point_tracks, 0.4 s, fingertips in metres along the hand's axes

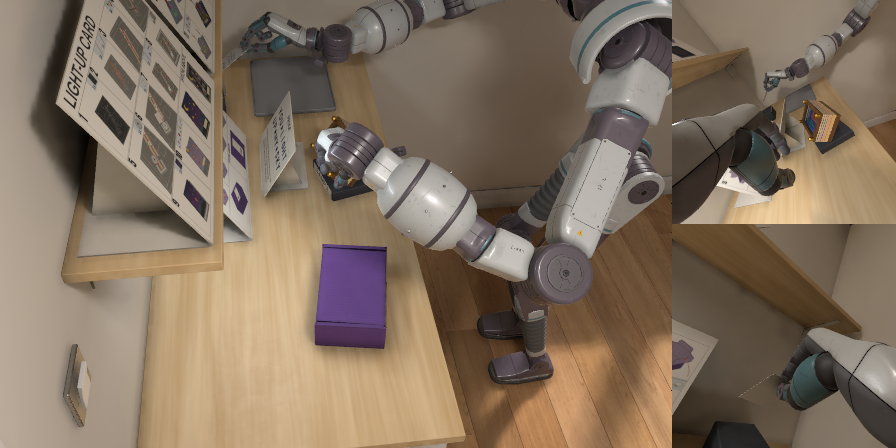R -248 -506 1970, -86 33 38, -49 -74 -46, 0, tips 21 50 152, 25 68 154, 9 55 82. L -2 -112 1561, -8 55 83, 36 79 -49, 26, tips 21 -35 153, 30 -81 155, 6 -81 154. Base. Camera 2063, 1 -71 -71
0: (282.7, 25.2, 1.924)
1: (249.3, 46.9, 1.975)
2: (245.4, 40.8, 1.966)
3 thumb: (0.021, 0.050, 0.152)
4 index: (0.025, 0.068, 0.154)
5 middle: (0.009, 0.055, 0.082)
10: (338.6, 137.7, 1.461)
11: (337.7, 180.6, 1.549)
12: (330.4, 165.1, 1.572)
13 thumb: (0.021, -0.035, 0.153)
14 index: (0.030, -0.081, 0.155)
15 middle: (0.006, -0.081, 0.154)
base: (0.000, 0.000, 0.000)

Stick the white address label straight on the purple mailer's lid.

0: (308.7, 38.8, 1.858)
1: (272.9, 57.8, 1.913)
2: (269.3, 51.5, 1.903)
3 thumb: (0.022, 0.056, 0.150)
4 index: (0.026, 0.062, 0.152)
5 middle: (0.009, 0.056, 0.080)
10: (338.4, 137.8, 1.461)
11: (337.5, 180.7, 1.549)
12: (330.3, 165.2, 1.572)
13 thumb: (0.022, -0.035, 0.153)
